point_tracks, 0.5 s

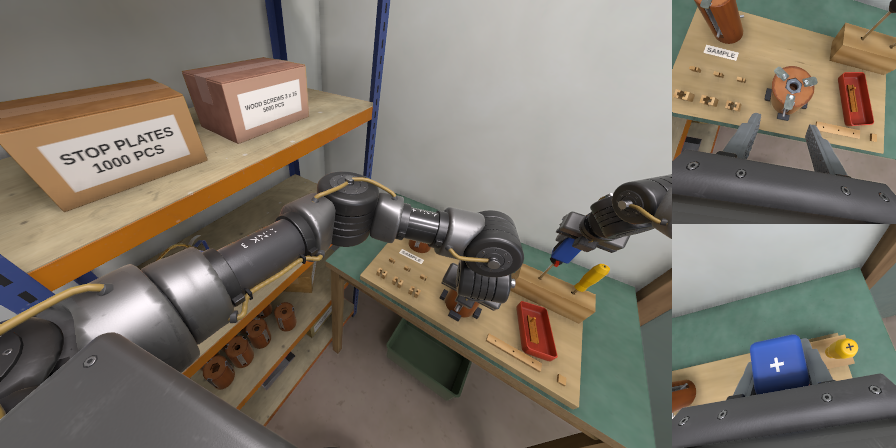R 636 47 673, 36 31 88, 78 42 -47, 42. L 321 164 614, 33 34 88, 79 41 -46, 59. Base. Camera 740, 0 -74 -67
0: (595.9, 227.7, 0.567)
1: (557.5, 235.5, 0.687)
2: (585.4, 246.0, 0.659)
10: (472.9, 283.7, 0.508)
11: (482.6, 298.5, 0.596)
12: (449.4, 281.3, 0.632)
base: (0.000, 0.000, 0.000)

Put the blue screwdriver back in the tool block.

0: (579.9, 243.8, 0.603)
1: (539.6, 246.1, 0.731)
2: (579.7, 262.0, 0.686)
10: (472.8, 283.7, 0.508)
11: (482.5, 298.5, 0.596)
12: (449.3, 281.3, 0.632)
